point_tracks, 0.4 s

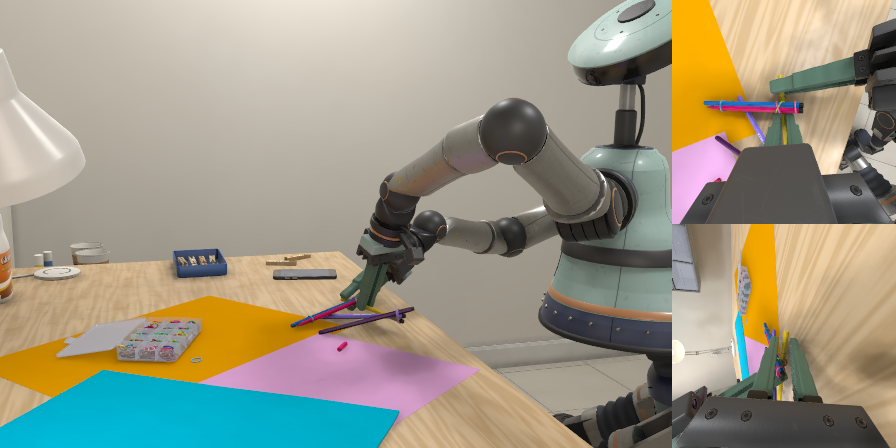R 26 138 1452, -70 58 -43, 39 80 46, 16. L 53 140 1410, -24 85 46, 79 -11 60, 6. Camera 417, 0 -98 -17
0: (392.3, 259.0, 1.503)
1: (345.5, 290.4, 1.444)
2: (352.8, 305.0, 1.460)
10: (382.4, 245.0, 1.355)
11: (370.3, 299.9, 1.418)
12: (358.9, 302.3, 1.402)

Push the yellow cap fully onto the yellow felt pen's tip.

0: (392.2, 258.9, 1.504)
1: (347.1, 293.5, 1.448)
2: (351.1, 301.7, 1.457)
10: (382.4, 244.9, 1.355)
11: (368.9, 300.1, 1.416)
12: (360.4, 302.0, 1.404)
